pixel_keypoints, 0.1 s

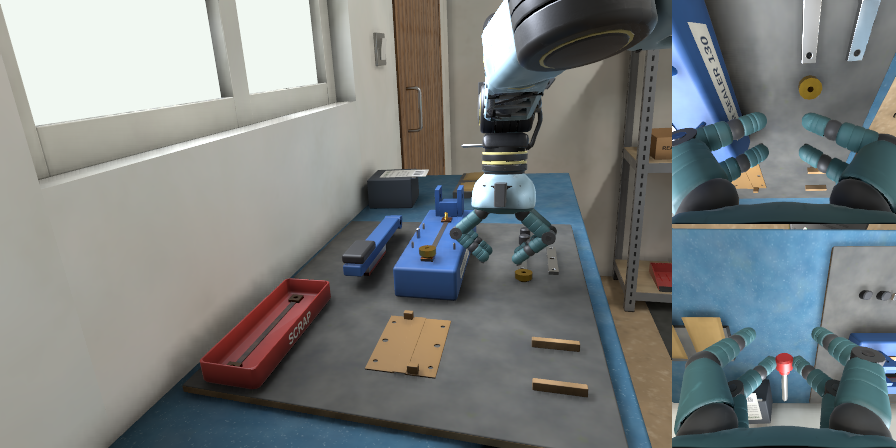R 355 -175 1006, 10 95 30, -35 31 -88, 57, tips 19 -37 131, 19 37 131, -19 16 131, -19 -16 131. L 238 60 691, 3 98 18, 91 4 -42, 30, tips 19 23 109, 19 -23 109, -19 -23 109, -19 23 109. Base. Camera 336, -10 -95 -30

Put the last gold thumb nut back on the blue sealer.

R667286500668370502666379497t500500500i500500500m500483493r500517493 L686448507702572509670570503t500500500i500500500m500500500r500500500 B500500500
